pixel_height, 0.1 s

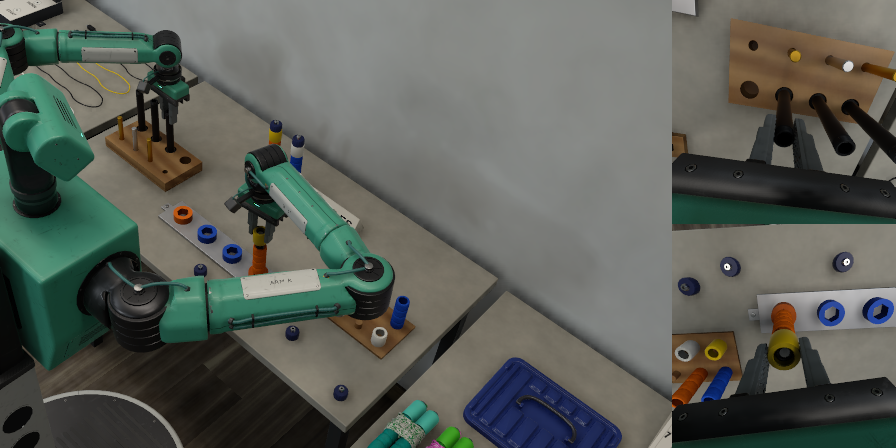R -20 1312 1255, -1 100 0, -83 -1 56, 34. L -287 1333 1670, 0 100 -1, -75 0 66, 19. Base. Camera 1477, 8 71 70, 99 -12 0

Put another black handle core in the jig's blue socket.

R260236152500505500494 L168116144500500500494 B500500500
